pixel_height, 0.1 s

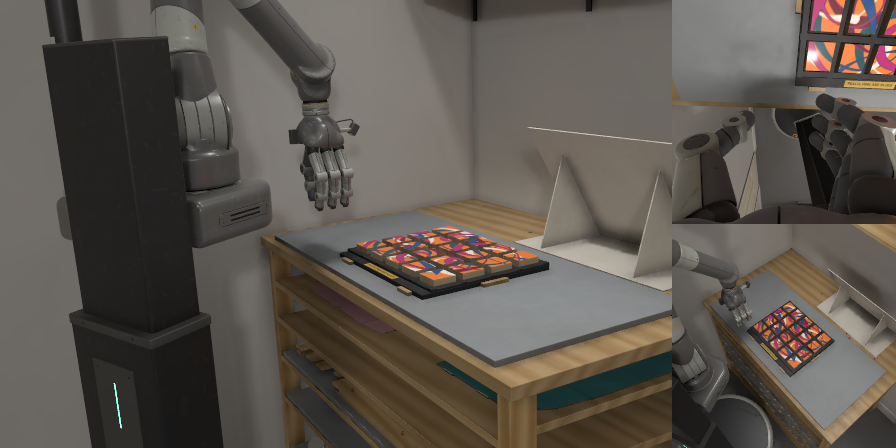R -52 329 1594, 1 100 -2, 43 -2 -90, 79, tips 0 -52 176, 30 50 178, 0 50 178, -30 50 178. Base. Camera 482, -2 24 97, 100 6 0

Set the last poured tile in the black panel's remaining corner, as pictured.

done
